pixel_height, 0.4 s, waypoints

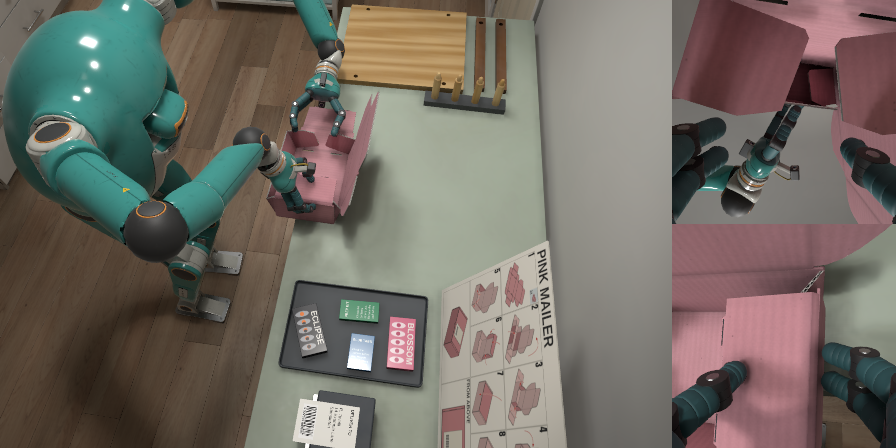R -97 1010 686, 40 91 13, -9 18 -98, 54, tips 0 -36 146, 12 35 147, -12 35 146. L -84 998 871, -18 19 -97, 98 8 -16, 82, tips 0 50 146, 12 -49 147, -12 -49 147. Base. Camera 1095, -3 86 51, 100 3 0

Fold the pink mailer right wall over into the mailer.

R307192082499500501499t500501500m500500500 L321126093500500500501t500501500i500499500m500499500 B500499500
